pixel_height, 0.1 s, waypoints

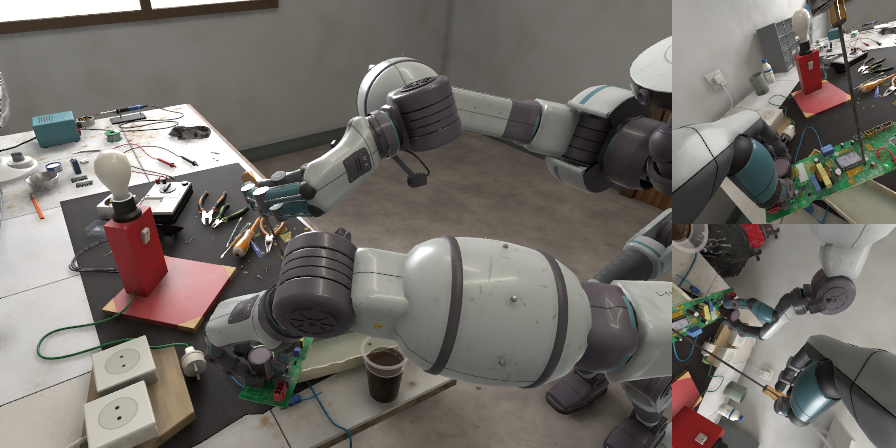R -109 303 571, -90 29 31, -30 8 -95, 8, tips 21 41 153, 32 69 154, 6 69 154. L -118 508 452, 7 97 22, 98 -2 -22, 25, tips 19 -34 153, 31 -79 154, 5 -79 154. Camera 603, -1 53 85, 100 2 0

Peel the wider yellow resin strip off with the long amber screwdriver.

R263191301499500500493t503531489i498482492m501488494 L260359095502500500486t503469490i499520493m501511496
